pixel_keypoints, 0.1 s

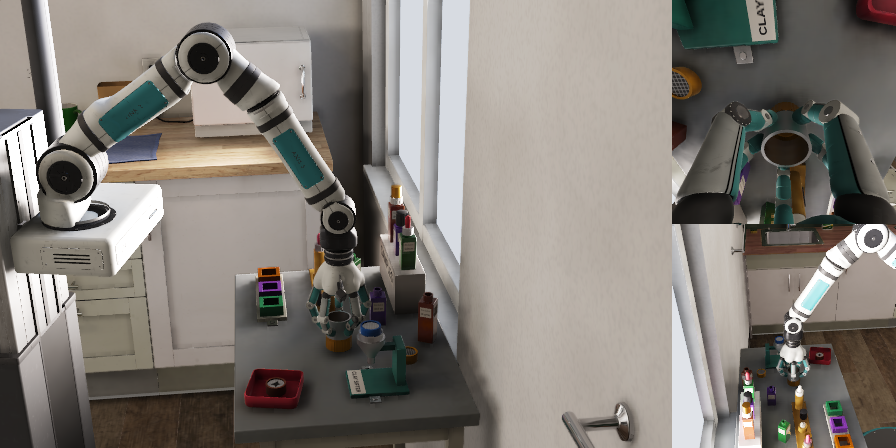R 8 213 1892, 2 93 37, -62 -28 73, 49, tips 0 -27 146, 28 -9 144, 21 28 146, -21 28 146, -29 -9 144. Camera 968, -2 -93 -38

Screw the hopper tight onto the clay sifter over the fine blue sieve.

R503554491512639495496625489t500520489i479507489m482476485r518478486l521507489
